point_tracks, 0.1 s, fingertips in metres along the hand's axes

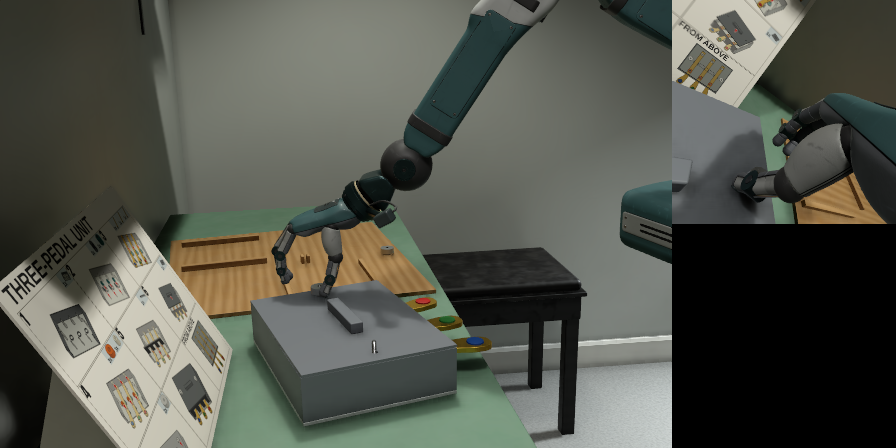R -50 83 1158, -20 93 29, -96 -24 11, 48, tips 38 9 124, 24 72 125, 6 72 125. Base. Camera 1261, -4 -96 -27
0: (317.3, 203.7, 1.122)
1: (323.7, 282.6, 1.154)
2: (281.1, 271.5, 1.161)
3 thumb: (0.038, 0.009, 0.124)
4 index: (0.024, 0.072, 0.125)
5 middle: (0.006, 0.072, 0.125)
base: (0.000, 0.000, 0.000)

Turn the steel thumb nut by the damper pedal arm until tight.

0: (327.8, 204.1, 1.124)
1: (322.8, 279.9, 1.159)
2: (300.0, 273.5, 1.163)
3 thumb: (0.015, 0.042, 0.120)
4 index: (0.024, 0.071, 0.125)
5 middle: (0.007, 0.072, 0.125)
